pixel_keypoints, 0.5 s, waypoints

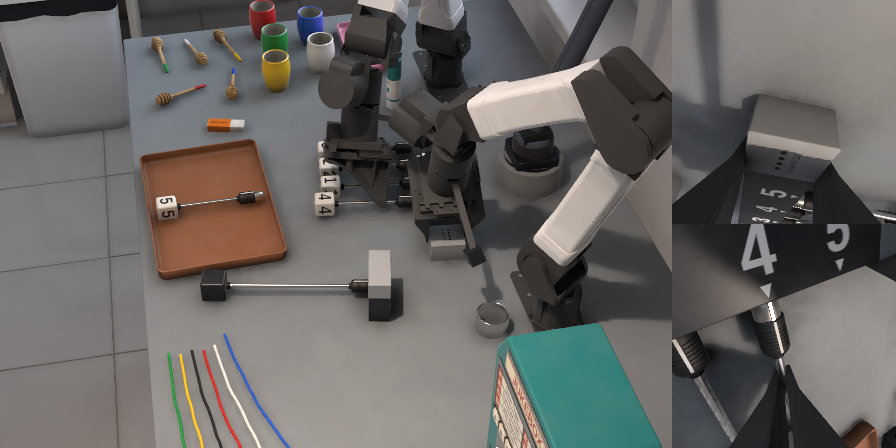R 70 -38 1709, -8 97 21, 6 22 -97, 5. L 160 15 1644, -1 42 91, -100 8 -4, 50. Camera 1115, -2 -75 -66

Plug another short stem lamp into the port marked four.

R553346502546459501548463503 L616460500587517500628511500
